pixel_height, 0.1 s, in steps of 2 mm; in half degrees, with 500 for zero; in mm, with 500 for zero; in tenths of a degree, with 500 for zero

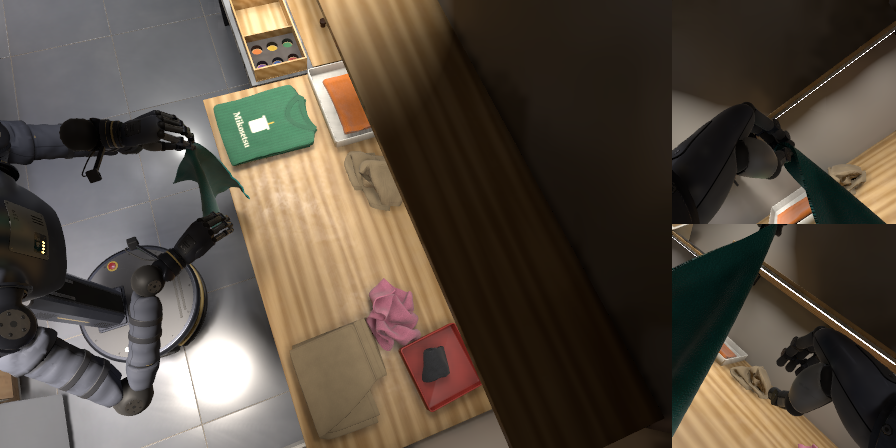R -239 1019 328, 45 74 49, 50 -67 55, 30, tips 15 24 124, 21 69 125, 4 70 125, -13 69 122, -28 72 109. L -292 857 472, 72 69 10, -68 73 -10, 0, tips 16 -47 121, 22 -57 126, 4 -55 125, -12 -51 122, -28 -52 109. Base. Camera 2136, 7 95 32, 100 -7 0

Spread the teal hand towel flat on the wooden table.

R217224559500500500501t500500500i500500500m500500500r500500500l500500500 L186145639t505469480i498525489m501510495r500500500l500500500 B500500500
